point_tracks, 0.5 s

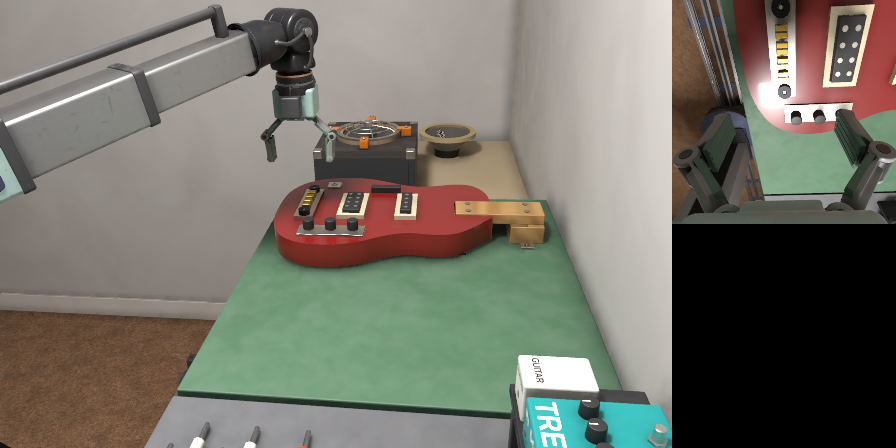R -63 -116 1080, 5 90 44, 99 2 -16, 96. Base. Camera 526, -5 -90 -44
0: (294.8, 93.8, 1.027)
1: (269.6, 159.1, 1.089)
2: (331.6, 159.2, 1.071)
base: (0.000, 0.000, 0.000)

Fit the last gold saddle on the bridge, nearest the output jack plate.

0: (289.5, 76.4, 0.986)
1: (263.4, 145.3, 1.048)
2: (328.1, 145.2, 1.029)
